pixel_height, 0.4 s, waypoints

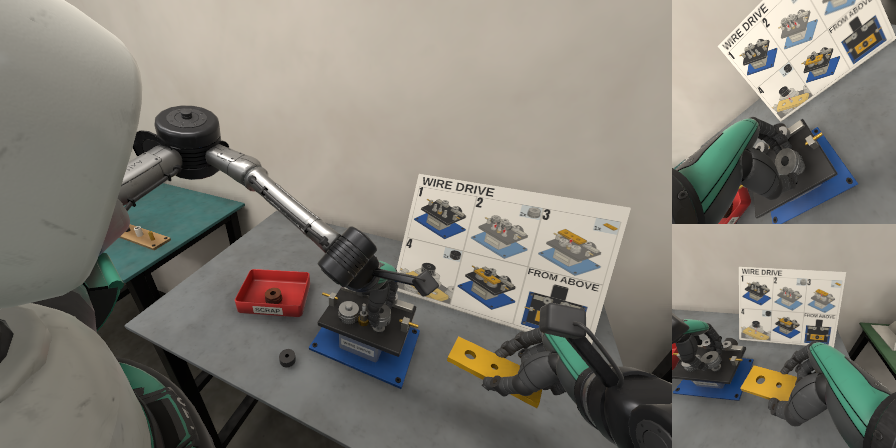R 213 387 256, -44 83 35, 62 -1 78, 24, tips 16 19 124, 16 72 126, 6 45 63, -10 43 56, -22 42 51. L 76 446 414, 2 100 -1, -45 0 -90, 32, tips 14 -22 124, 24 -70 125, 6 -70 125, -10 -43 56, -22 -42 51. Base. Camera 569, -1 52 85, 100 2 0

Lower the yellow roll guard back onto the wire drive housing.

R498366183500498500485t502528492i503471490m500500500r500499501l501499501 L379319099500500500486t502472492i498514496m500515494r500501500l501501501 B500500500
